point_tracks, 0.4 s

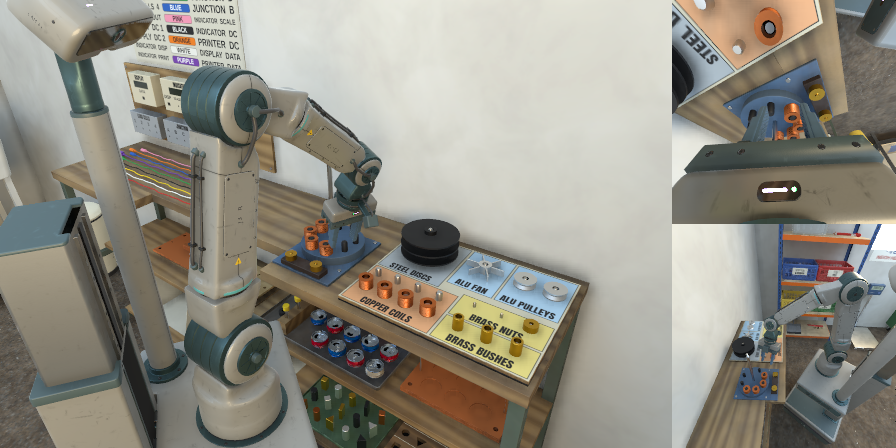R 16 33 1099, -13 68 72, -87 26 -41, 45. Base. Camera 668, -4 -87 -49
0: (350.2, 200.1, 1.013)
1: (354.1, 233.5, 1.113)
2: (329.7, 241.3, 1.086)
base: (0.000, 0.000, 0.000)

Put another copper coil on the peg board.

0: (329.3, 195.9, 1.057)
1: (337.3, 228.4, 1.156)
2: (312.1, 234.4, 1.135)
